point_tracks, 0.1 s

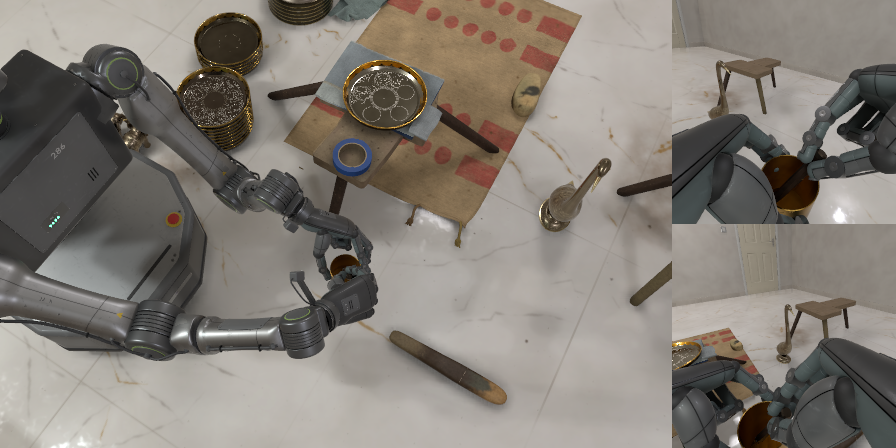R 31 112 1255, -6 -21 98, 98 -22 1, 1, tips 18 40 148, 27 56 147, 8 62 149, -12 51 67, -26 50 61. L 19 105 1310, 16 89 44, -97 22 -11, 68, tips 19 -17 148, 28 -107 153, 7 -98 149, -12 -51 67, -26 -49 60. Camera 1732, 0 -42 -91
0: (354.3, 291.6, 1.138)
1: (344.5, 274.6, 1.255)
2: (353.7, 272.6, 1.256)
3: (0.018, 0.040, 0.148)
4: (0.027, 0.056, 0.147)
5: (0.008, 0.062, 0.149)
6: (-0.012, 0.051, 0.067)
7: (-0.026, 0.050, 0.061)
10: (335.1, 222.4, 1.258)
11: (324.7, 273.1, 1.305)
12: (361.7, 264.2, 1.315)
13: (0.019, -0.017, 0.148)
14: (0.028, -0.107, 0.153)
15: (0.007, -0.098, 0.149)
16: (-0.012, -0.051, 0.067)
17: (-0.026, -0.049, 0.060)

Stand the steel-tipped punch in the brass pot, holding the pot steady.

0: (353.8, 292.6, 1.144)
1: (344.3, 275.6, 1.261)
2: (353.1, 273.6, 1.261)
3: (0.017, 0.052, 0.144)
4: (0.027, 0.055, 0.146)
5: (0.006, 0.051, 0.144)
6: (-0.012, 0.051, 0.066)
7: (-0.025, 0.049, 0.061)
10: (335.0, 222.2, 1.257)
11: (327.8, 272.2, 1.306)
12: (358.5, 264.8, 1.313)
13: (0.020, -0.034, 0.146)
14: (0.028, -0.110, 0.151)
15: (0.007, -0.086, 0.147)
